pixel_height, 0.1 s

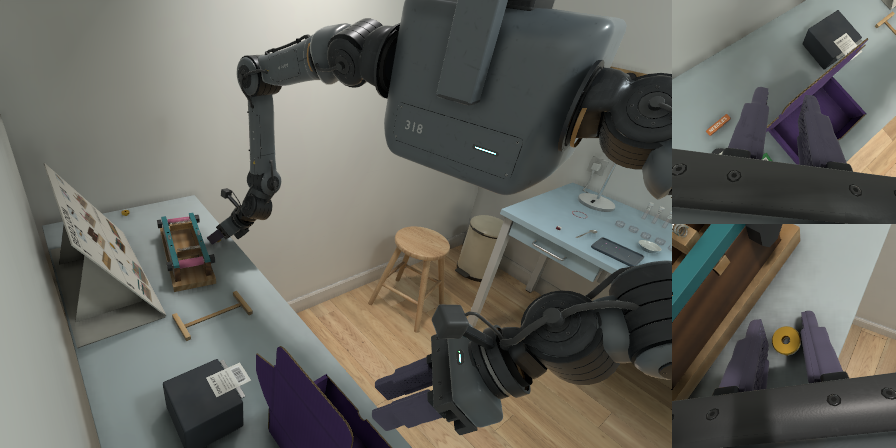R -299 746 1094, -65 72 26, 37 0 93, 32. L 105 416 302, -69 71 12, 17 0 99, 30. Base. Camera 765, 5 52 85, 99 -10 0

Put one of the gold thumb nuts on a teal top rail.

R215235020500500500468 B500500500
